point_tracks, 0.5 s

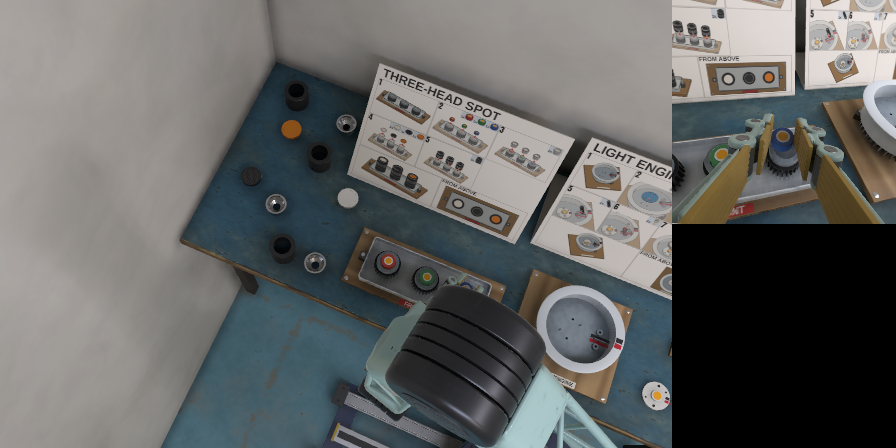R 268 137 1332, 52 -40 76, 76 62 -19, 30. Base. Camera 1412, 1 -32 -95
0: (441.8, 318.8, 1.241)
1: (454.9, 281.4, 1.337)
2: (474.2, 297.0, 1.327)
base: (0.000, 0.000, 0.000)

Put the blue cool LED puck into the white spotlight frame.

0: (443.0, 320.6, 1.248)
1: (462.8, 288.7, 1.341)
2: (470.5, 295.1, 1.337)
